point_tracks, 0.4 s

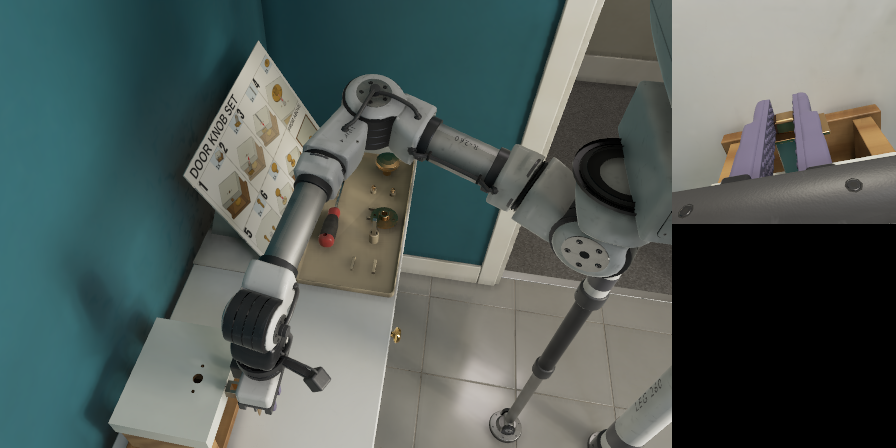R -99 264 854, 1 65 76, -20 75 -64, 15. Base. Camera 926, -1 -65 -76
0: (262.2, 358.8, 0.763)
1: (273.5, 384.5, 0.865)
2: (267.3, 406.1, 0.843)
base: (0.000, 0.000, 0.000)

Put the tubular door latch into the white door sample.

0: (238.5, 354.2, 0.767)
1: (251.1, 384.8, 0.865)
2: (247.3, 397.1, 0.852)
